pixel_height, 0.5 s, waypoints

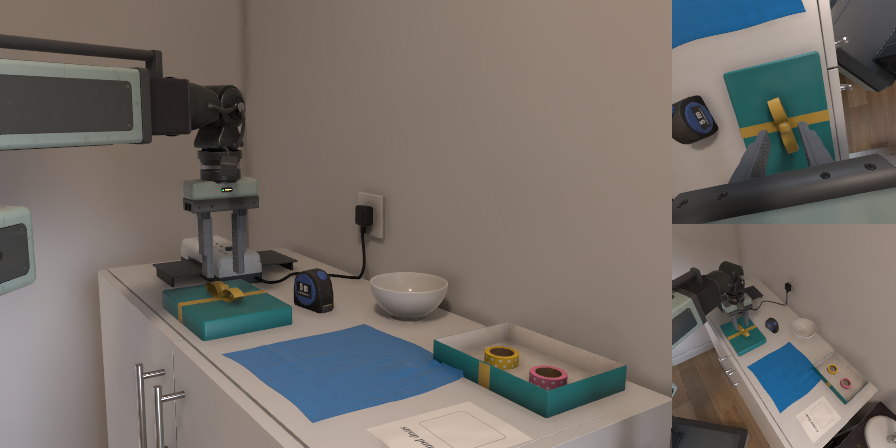R -182 250 1022, 0 100 0, -85 0 -53, 41. Camera 330, 0 17 99, 100 0 0

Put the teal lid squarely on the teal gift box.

R223287047500499500500
